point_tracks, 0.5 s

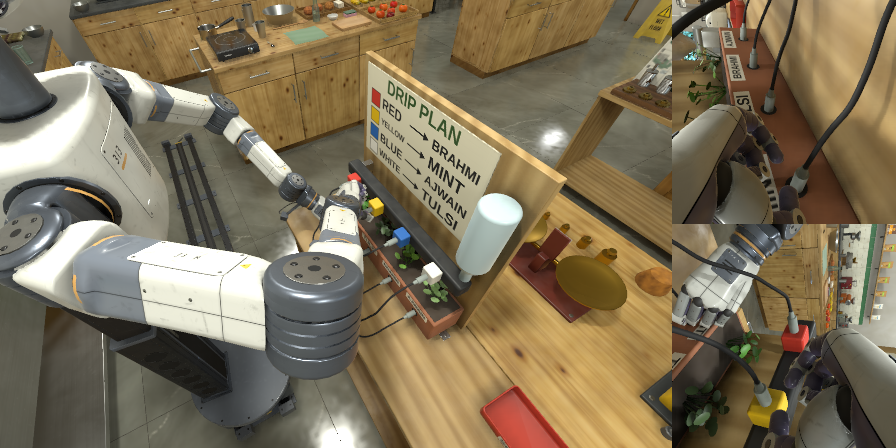R 76 -39 824, 66 17 73, -48 -66 58, 12, tips 17 28 106, 17 66 108, 7 43 74, -10 40 65, -22 40 59. L 33 3 1061, 67 19 72, -44 -67 59, 12, tips 17 -28 107, 18 -66 108, 6 -44 74, -10 -41 66, -21 -39 59. Base. Camera 885, -5 -64 -77
0: (333.7, 197.7, 0.736)
1: (367.1, 211.9, 0.815)
2: (360.7, 204.2, 0.833)
3: (0.017, 0.028, 0.106)
4: (0.017, 0.066, 0.108)
5: (0.007, 0.043, 0.074)
6: (-0.010, 0.040, 0.065)
7: (-0.022, 0.040, 0.059)
10: (319.6, 216.8, 0.975)
11: (342.5, 220.8, 1.071)
12: (346.9, 227.1, 1.052)
13: (0.017, -0.028, 0.107)
14: (0.018, -0.066, 0.108)
15: (0.006, -0.044, 0.074)
16: (-0.010, -0.041, 0.066)
17: (-0.021, -0.039, 0.059)
base: (0.000, 0.000, 0.000)

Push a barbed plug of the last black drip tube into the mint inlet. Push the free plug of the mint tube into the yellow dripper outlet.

0: (342.3, 229.7, 0.667)
1: (380.3, 243.8, 0.739)
2: (374.1, 234.1, 0.758)
7: (-0.021, 0.039, 0.060)
10: (303.1, 219.9, 0.949)
11: (327.5, 221.3, 1.047)
12: (332.4, 227.6, 1.029)
14: (0.018, -0.066, 0.107)
16: (-0.010, -0.040, 0.066)
17: (-0.021, -0.040, 0.059)
